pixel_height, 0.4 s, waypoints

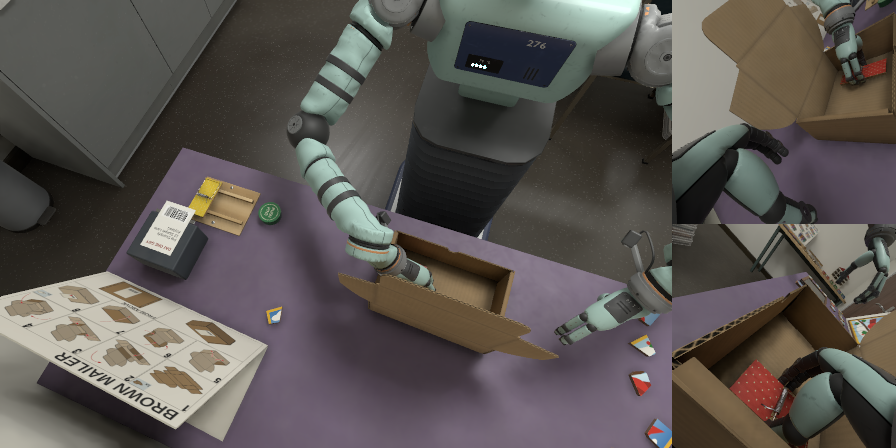R 116 835 229, 0 100 -1, 91 0 -41, 42, tips 12 10 105, 17 64 105, 3 65 105. L 380 721 122, -7 100 -4, 84 8 54, 59, tips 12 -3 104, 18 -75 105, 4 -75 105. Base. Camera 850, -5 91 41, 100 6 0

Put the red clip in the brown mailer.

R411280027500500500506t500497500i500504500m500504500 L575322129t500499500i500501500m500500500 B500500500
